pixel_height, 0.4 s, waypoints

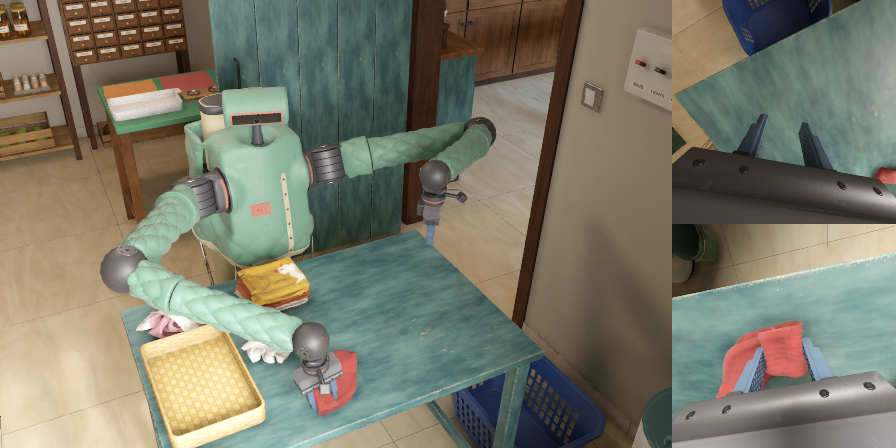R -41 1266 1174, 12 99 7, -87 14 -48, 48. L 277 1121 1689, 0 100 0, -20 0 -98, 44. Base. Camera 1282, 0 54 84, 100 1 0

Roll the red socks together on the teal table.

R322399016503500495487 L430235161 B500500500
